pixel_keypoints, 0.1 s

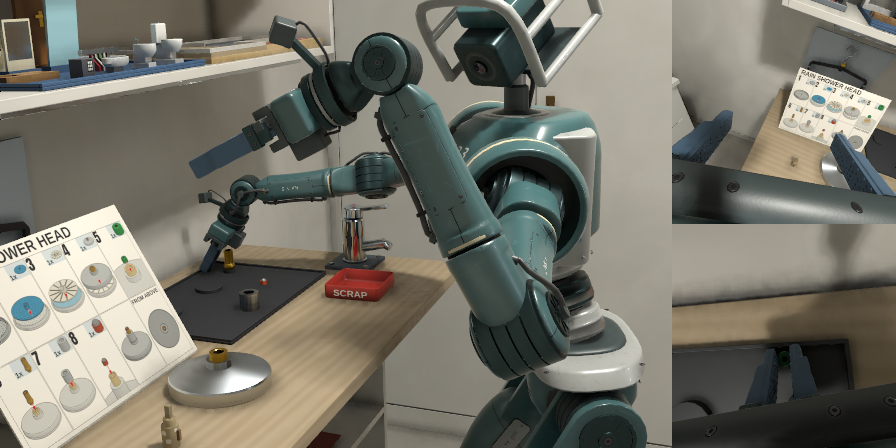R -297 94 2003, -47 81 34, 25 -25 94, 15. L -124 -78 956, -85 40 34, 24 -28 93, 110. Base. Camera 606, -4 -97 -25

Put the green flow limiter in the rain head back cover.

R392483496369549497373544494 B500500500
